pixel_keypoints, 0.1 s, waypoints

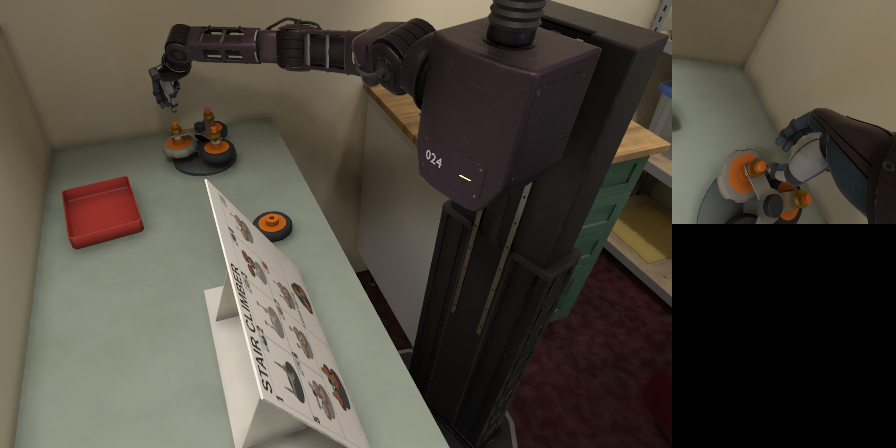R -414 -294 1221, -1 76 65, -73 -45 51, 23, tips 13 21 104, 20 57 105, 6 57 105, -8 34 55, -18 32 50. Base. Camera 746, 2 -76 -65

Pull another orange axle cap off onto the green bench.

R323252500337326501330319498t500500501i500500500m500500500r500500500l501500500 B500500500
